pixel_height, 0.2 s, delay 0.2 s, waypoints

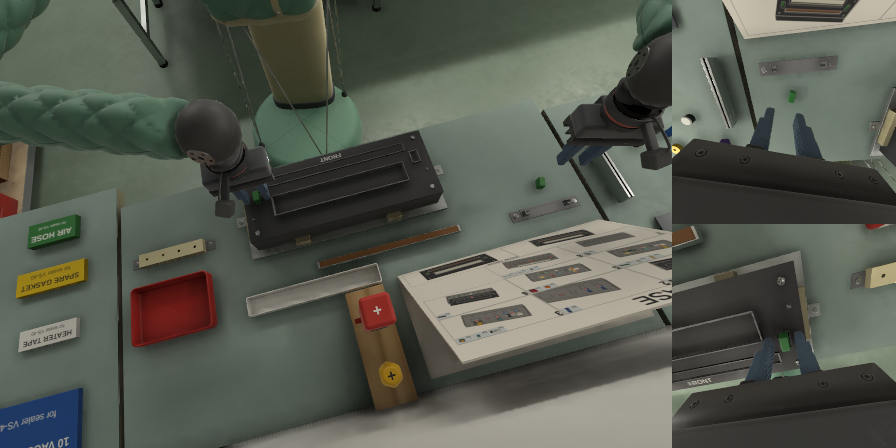R -210 581 278, 0 100 0, -97 0 -25, 30. L 391 562 321, 0 100 0, -100 0 7, 28. Camera 665, -8 94 34, 100 8 0

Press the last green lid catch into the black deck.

R236191113501500500500 L553170060500499500500
